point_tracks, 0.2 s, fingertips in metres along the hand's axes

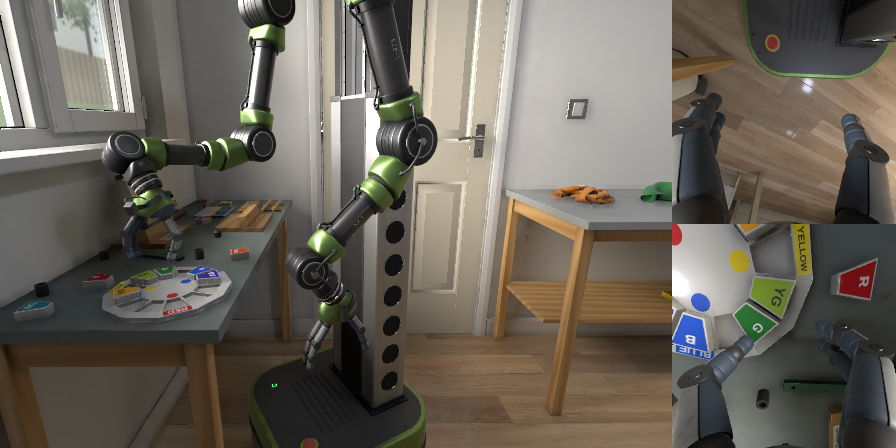R -423 69 853, -9 98 16, -99 -10 5, 67, tips 0 -43 145, 12 41 147, -12 41 147. L 4 296 850, 0 96 26, 90 -12 43, 126, tips 0 75 145, 12 -74 147, -12 -74 147. Base. Camera 1089, -1 -96 -26
0: (152.7, 201.4, 0.833)
1: (170.3, 254.9, 0.851)
2: (133.7, 250.9, 0.855)
3 thumb: (0.000, -0.043, 0.145)
4 index: (0.012, 0.041, 0.147)
5 middle: (-0.012, 0.041, 0.147)
10: (336.5, 304.4, 0.818)
11: (364.0, 343.3, 0.881)
12: (307.3, 360.5, 0.819)
13 thumb: (0.000, 0.075, 0.145)
14 index: (0.012, -0.074, 0.147)
15 middle: (-0.012, -0.074, 0.147)
base: (0.000, 0.000, 0.000)

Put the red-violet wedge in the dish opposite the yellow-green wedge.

0: (164.4, 194.6, 0.907)
1: (180.2, 244.3, 0.917)
2: (154.9, 238.8, 0.952)
4 index: (0.012, 0.042, 0.147)
5 middle: (-0.012, 0.042, 0.147)
10: (336.6, 304.5, 0.818)
11: (364.1, 343.4, 0.881)
12: (307.3, 360.6, 0.819)
